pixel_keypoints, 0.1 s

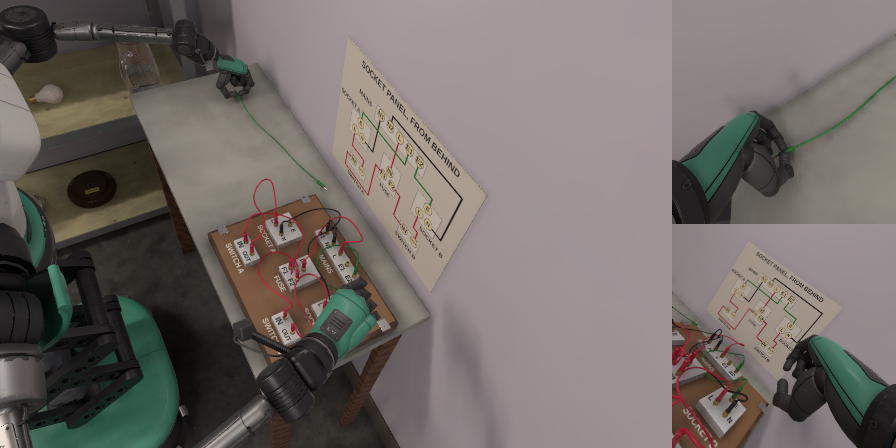R 27 139 803, 25 10 96, 54 -84 -6, 5, tips 17 32 106, 18 62 108, 6 44 75, -10 40 66, -21 39 59. L -268 -349 1300, -5 62 78, -85 39 -36, 0, tips 18 -37 106, 19 -54 108, 7 -45 63, -10 -43 56, -22 -42 51. Base. Camera 900, 10 -57 -82

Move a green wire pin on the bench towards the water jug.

R497629500512628500518613500t500500500i500500500m500501500r500500500l499500500 L392246511394306510400303510t501495498i501505497m500500500r500501500l500500500 B500500500
